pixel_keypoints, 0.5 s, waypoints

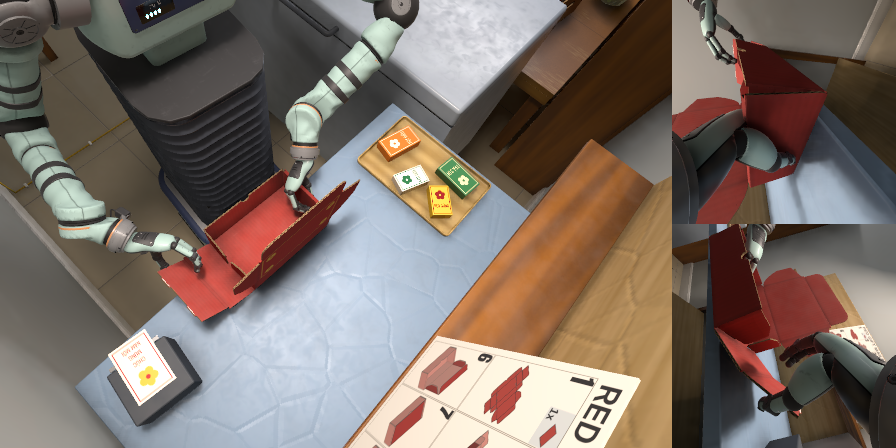R -309 89 818, 37 73 58, 92 -22 -31, 55, tips 12 4 104, 18 71 105, 4 71 105. L -66 -47 961, 39 68 62, 61 -69 38, 3, tips 8 -33 104, 16 -47 104, 4 -50 103. Base. Camera 903, 9 -36 -93

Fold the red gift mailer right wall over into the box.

R341451483363526484390514486t501506500i500500500m500499500 L449414511475469506470476509t508468483i501516492m500503499 B500500500
